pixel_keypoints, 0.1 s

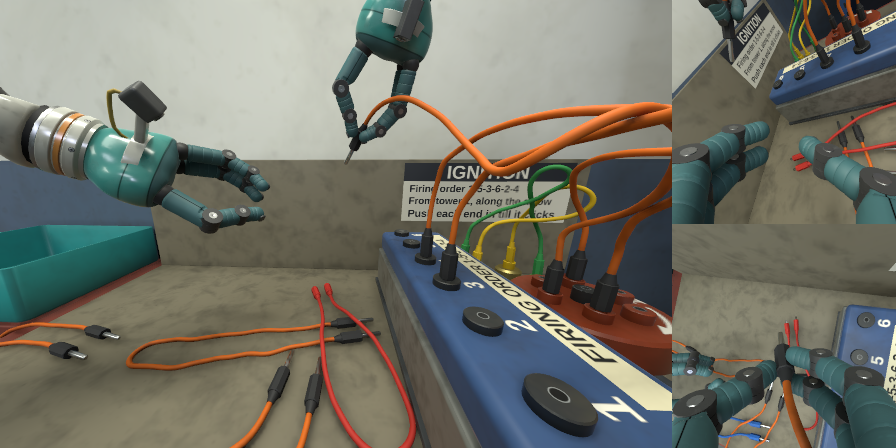R 37 -135 321, -29 81 50, 95 18 25, 3, tips 0 -13 144, 12 10 146, -12 4 146. L -108 -31 291, 81 25 53, 15 78 -61, 24, tips 0 21 146, 12 -20 147, -12 -20 147. Base. Head -4 13. Camera 1073, 0 -97 -23

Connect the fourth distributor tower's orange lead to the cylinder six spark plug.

R573196578532343554544348534t500515493i500485493m500490496 L256382488362502471379464499i500500500m500500500 B500500500
